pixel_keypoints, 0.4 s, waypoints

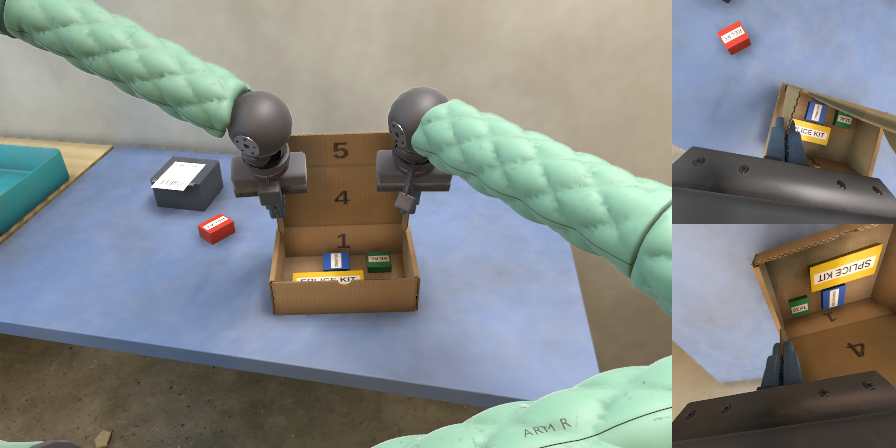R 121 -31 905, 3 52 85, -100 0 4, 2. L -99 -24 907, 2 53 85, 100 -7 2, 2. Camera 1466, -3 -82 -57

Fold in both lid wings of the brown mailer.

R580474479576503497566503497 L433481477446509496436510497
